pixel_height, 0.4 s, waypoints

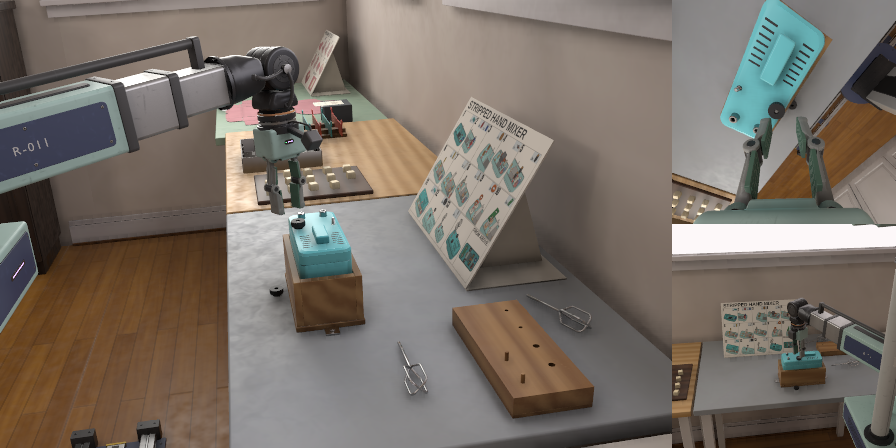R -105 380 1100, 4 100 -4, -75 1 -67, 31. Base. Camera 562, -2 36 93, 100 5 0

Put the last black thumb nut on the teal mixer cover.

R264225138489403478507 B500500500
